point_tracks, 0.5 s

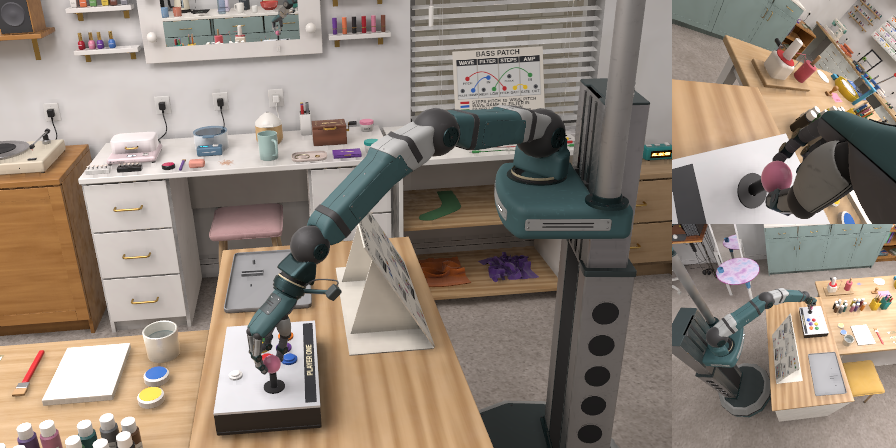R -123 265 1337, 4 91 41, -81 27 -52, 14, tips 8 27 125, 22 68 125, 7 44 69. Base. Camera 899, -5 -91 -41
0: (265.7, 306.8, 1.288)
1: (278.5, 357.3, 1.346)
2: (263.1, 364.0, 1.328)
3: (0.008, 0.027, 0.125)
4: (0.022, 0.068, 0.125)
5: (0.007, 0.044, 0.069)
base: (0.000, 0.000, 0.000)

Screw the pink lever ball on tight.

0: (265.7, 306.6, 1.289)
1: (280.2, 356.4, 1.348)
2: (261.5, 364.5, 1.326)
3: (0.017, 0.021, 0.125)
4: (0.014, 0.073, 0.125)
